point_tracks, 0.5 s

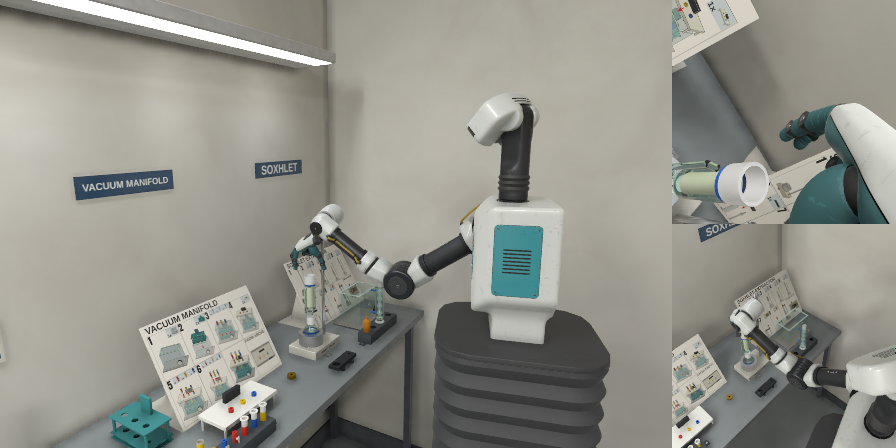R -93 149 1566, 14 86 50, -95 -3 32, 91, tips 15 -6 124, 24 100 126, 6 101 125, -10 41 66, -21 39 59. Base. Camera 766, -1 -98 -19
0: (302.7, 236.5, 1.506)
1: (323.5, 265.8, 1.548)
2: (294.4, 264.1, 1.584)
3: (0.015, -0.006, 0.124)
4: (0.024, 0.100, 0.126)
5: (0.006, 0.101, 0.125)
6: (-0.010, 0.041, 0.066)
7: (-0.021, 0.039, 0.059)
base: (0.000, 0.000, 0.000)

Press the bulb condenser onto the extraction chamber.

0: (323.5, 230.2, 1.514)
1: (335.9, 264.2, 1.531)
2: (317.3, 259.8, 1.577)
3: (0.015, 0.008, 0.124)
4: (0.024, 0.086, 0.125)
5: (0.006, 0.085, 0.125)
